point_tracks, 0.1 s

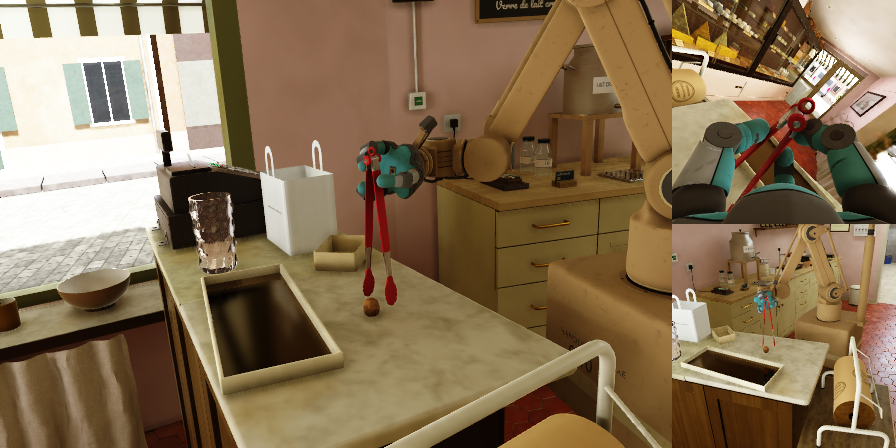R 61 -79 901, -66 25 -71, -75 -22 62, 27, tips 0 -28 119, 19 11 116, -19 11 117. Camera 410, -7 -96 -26
0: (410.2, 164.3, 0.986)
1: (382.0, 178.7, 0.886)
2: (359.9, 174.0, 0.916)
3: (0.000, -0.028, 0.119)
4: (0.019, 0.011, 0.116)
5: (-0.019, 0.011, 0.117)

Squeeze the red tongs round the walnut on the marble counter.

0: (404.3, 169.8, 0.988)
1: (372.5, 183.4, 0.892)
2: (357.4, 180.2, 0.912)
3: (0.000, -0.022, 0.116)
4: (0.016, 0.009, 0.115)
5: (-0.016, 0.009, 0.115)
